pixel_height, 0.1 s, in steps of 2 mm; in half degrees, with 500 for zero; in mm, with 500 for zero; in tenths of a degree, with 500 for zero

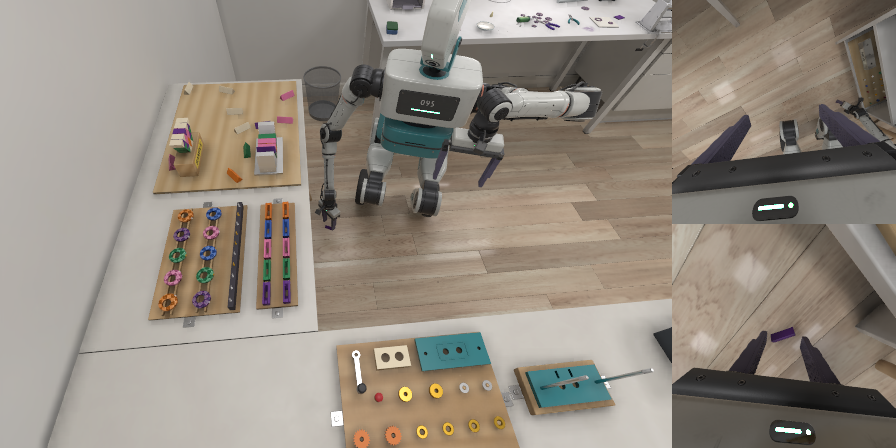R -7 1489 1011, 0 100 0, -64 0 76, 62. L 394 728 671, 0 100 0, -98 0 21, 128. Base. Camera 1532, 2 83 56, 100 -2 0

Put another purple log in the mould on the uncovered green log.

R328223022500482500500 L457177402 B500500500
